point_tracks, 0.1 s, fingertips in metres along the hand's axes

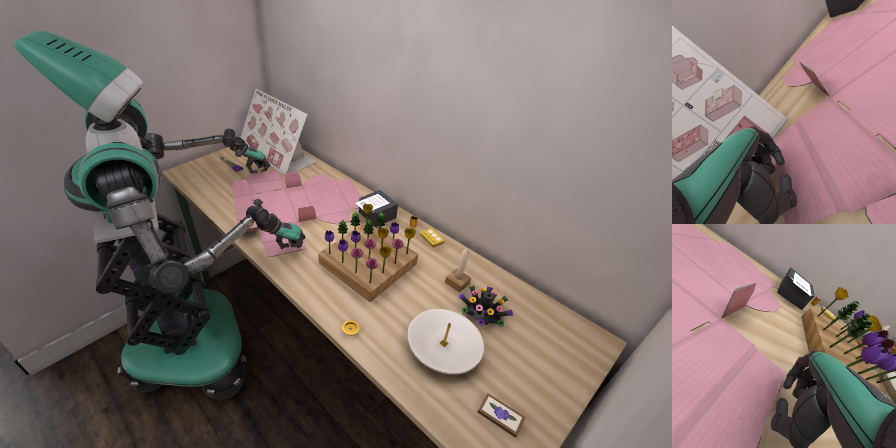R -163 85 1465, 1 77 64, 94 -23 26, 6, tips 18 32 106, 18 63 108, 6 43 74, -9 40 66, -21 39 59. L -358 -240 1859, 0 76 65, -94 23 -26, 6, tips 18 -32 106, 18 -62 108, 7 -43 74, -10 -40 66, -22 -39 60. Base. Camera 1026, -1 -77 -64
0: (288.1, 221.1, 1.389)
1: (287.6, 247.0, 1.462)
2: (294.4, 245.3, 1.469)
3 thumb: (0.018, 0.032, 0.106)
4 index: (0.018, 0.063, 0.108)
5 middle: (0.006, 0.043, 0.074)
6 ring: (-0.009, 0.040, 0.066)
7 little: (-0.021, 0.039, 0.059)
10: (255.2, 149.2, 1.782)
11: (255.9, 172.4, 1.856)
12: (261.3, 171.3, 1.863)
13 thumb: (0.018, -0.032, 0.106)
14 index: (0.018, -0.062, 0.108)
15 middle: (0.007, -0.043, 0.074)
16 ring: (-0.010, -0.040, 0.066)
17 little: (-0.022, -0.039, 0.060)
base: (0.000, 0.000, 0.000)

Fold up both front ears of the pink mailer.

0: (281.5, 218.2, 1.419)
1: (281.2, 243.6, 1.493)
2: (288.0, 242.1, 1.499)
4 index: (0.018, 0.062, 0.107)
5 middle: (0.006, 0.043, 0.073)
6 ring: (-0.010, 0.040, 0.065)
10: (258.3, 151.3, 1.788)
11: (258.9, 174.3, 1.862)
12: (264.4, 173.3, 1.868)
13 thumb: (0.017, -0.032, 0.106)
14 index: (0.018, -0.062, 0.107)
17 little: (-0.021, -0.039, 0.059)
